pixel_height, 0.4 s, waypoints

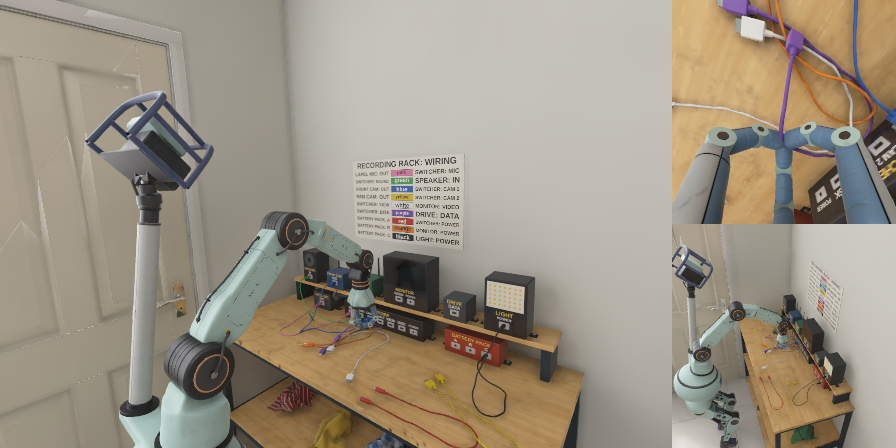R 67 551 1134, 0 100 1, 66 -1 75, 0, tips 0 -7 132, 8 3 132, -7 4 132. Base. Camera 628, -1 15 99, 100 5 0

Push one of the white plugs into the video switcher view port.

R370324110499460500500t500507494i488494492m512494491 B500500500
